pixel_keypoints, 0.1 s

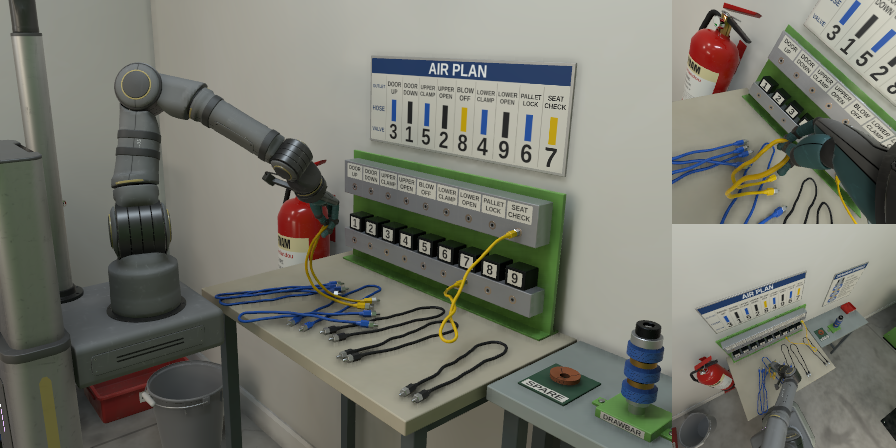R -29 17 1384, -6 91 41, 70 -26 66, 0, tips 17 61 94, 19 65 106, 4 35 101. Base. Camera 1426, 0 -96 -28

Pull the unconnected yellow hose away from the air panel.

R480457511466536506473534506t503521478i499492500m501491494 B500500500
